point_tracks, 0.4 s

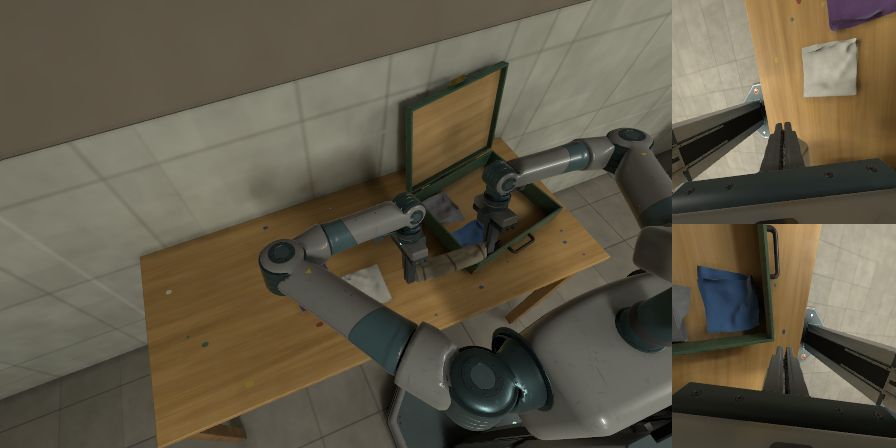R 471 72 1098, 15 75 64, 32 57 -75, 4. L 218 159 1054, 15 75 64, -33 -57 75, 4. Base. Camera 1168, -4 -54 -84
0: (492.3, 216.6, 1.021)
1: (484.5, 243.8, 1.107)
2: (489.6, 248.8, 1.089)
10: (407.7, 247.8, 0.977)
11: (406.4, 273.7, 1.063)
12: (410.3, 279.2, 1.045)
base: (0.000, 0.000, 0.000)

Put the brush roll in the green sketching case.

0: (492.1, 216.6, 1.021)
1: (484.4, 243.9, 1.107)
2: (489.6, 248.9, 1.088)
10: (407.5, 247.9, 0.977)
11: (406.2, 273.7, 1.063)
12: (410.3, 279.5, 1.044)
base: (0.002, -0.009, 0.001)
